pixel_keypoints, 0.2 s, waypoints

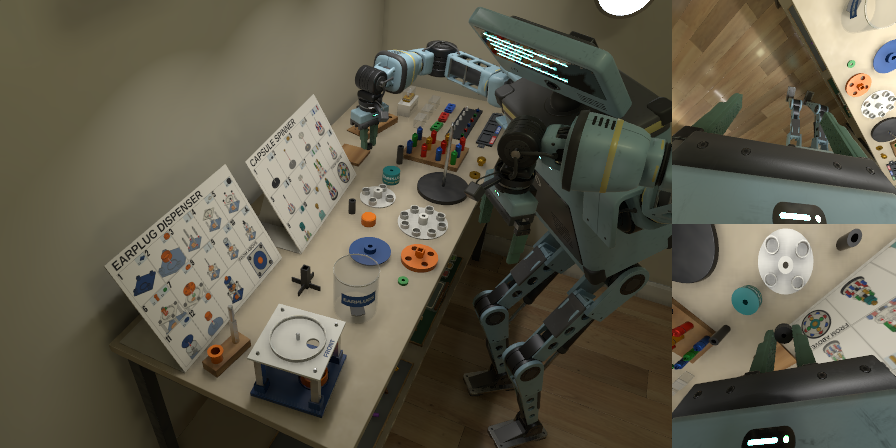R 100 -249 1725, 0 77 64, -79 39 -47, 24. L 309 23 1070, -1 77 64, -23 -62 75, 110. Base. Camera 1048, 1 -78 -63

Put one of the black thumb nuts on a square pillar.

R535337473538388473529393475 L673440500 B500500500
